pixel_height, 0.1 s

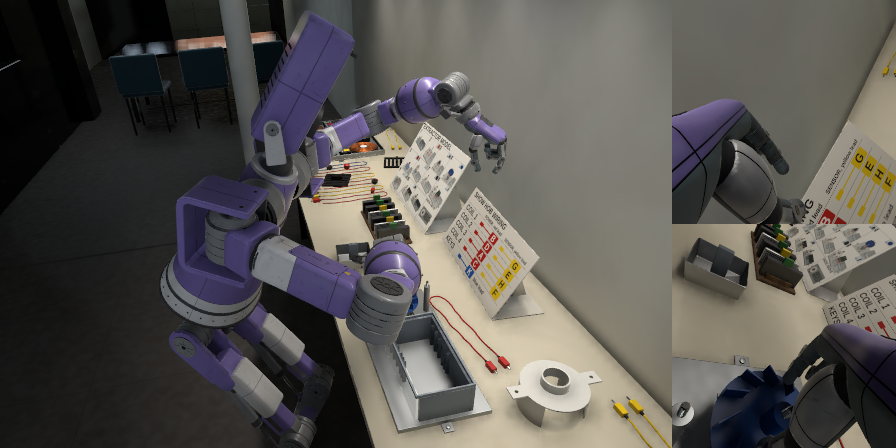R 109 788 1016, 1 100 1, 32 -1 95, 38, tips 16 12 125, 16 87 126, 7 43 73, -10 40 65. L 363 516 1162, 0 100 0, -92 0 40, 16, tips 15 -25 124, 15 -69 125, 7 -43 74, -10 -40 66. Base. Camera 883, -3 49 87, 100 6 0

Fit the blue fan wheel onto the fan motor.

R395291092500500500525t499480497i499510498m500500501r500500501 L486167367500500500499t500500500i500500500m500499500r500500500 B500500500
